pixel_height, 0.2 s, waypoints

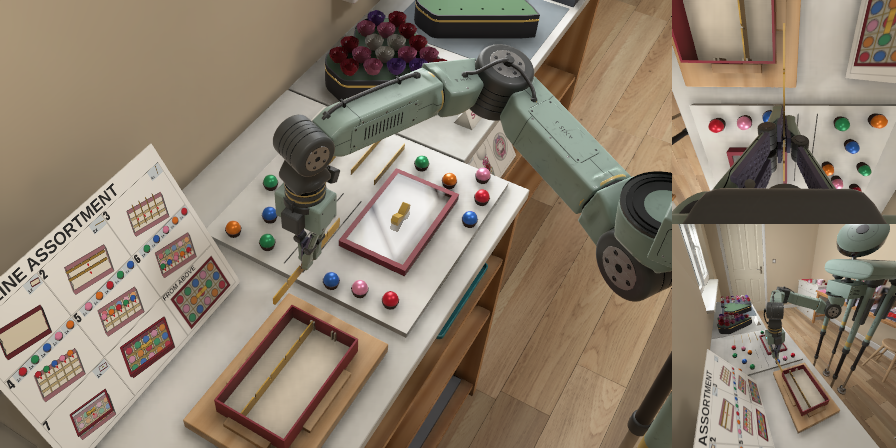R -46 1071 887, 0 100 1, -85 0 53, 1. Base. Camera 1183, 0 75 66, 100 0 0

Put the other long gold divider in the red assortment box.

R303300112499500500499 B500500500
